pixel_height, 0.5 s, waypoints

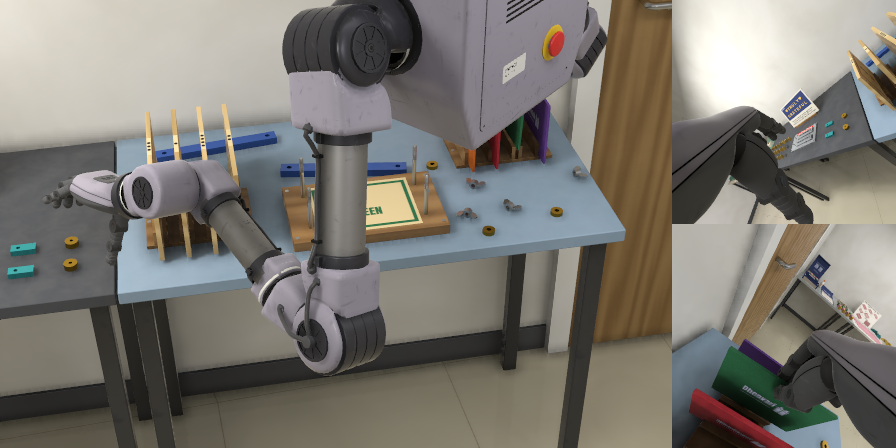R 326 1089 1999, 0 100 0, 99 0 16, 0, tips 15 39 124, 21 53 126, 5 54 125, -12 41 57, -27 37 53. L -391 967 1331, -45 89 10, 55 36 -76, 96, tips 15 12 123, 26 -105 124, 5 -106 125, -16 -106 122, -40 -102 103. Base. Camera 1264, -2 59 81, 100 3 0

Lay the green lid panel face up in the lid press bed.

R509067185502496499500t504524490i499486494m500491494r500500500l500502498 L092227297 B500500500
